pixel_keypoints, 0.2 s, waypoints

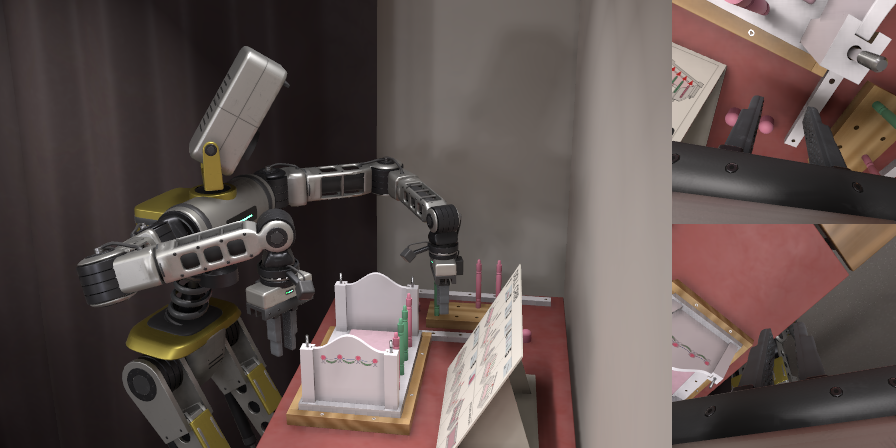R -90 207 1473, 4 94 33, -68 27 -68, 21. L 247 186 1989, 4 95 32, 0 -32 95, 42. Base. Camera 951, -3 -95 -32

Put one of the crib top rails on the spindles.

R443583500 L604555527603617526604633527 B500500500
